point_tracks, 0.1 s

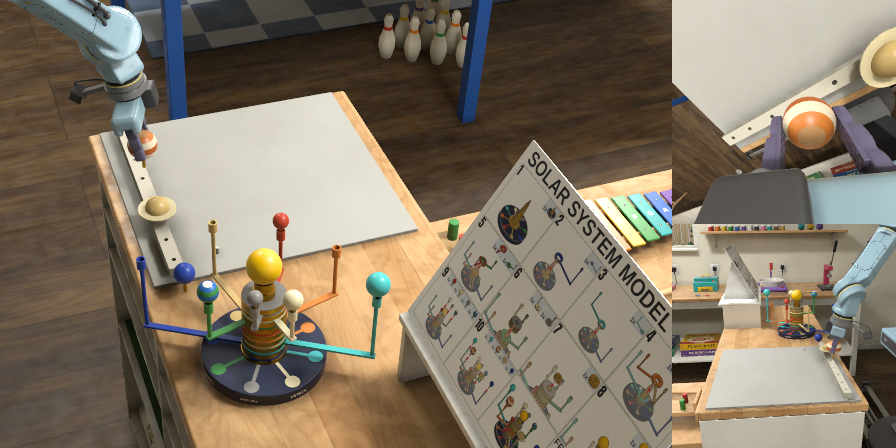R -323 -150 1875, 16 74 65, 1 66 -75, 48. Base. Camera 1236, 4 -75 -66
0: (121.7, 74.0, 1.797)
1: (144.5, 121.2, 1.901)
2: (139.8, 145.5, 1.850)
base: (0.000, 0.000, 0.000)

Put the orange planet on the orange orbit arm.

0: (136.8, 72.8, 1.761)
1: (158.9, 122.7, 1.862)
2: (155.0, 144.0, 1.818)
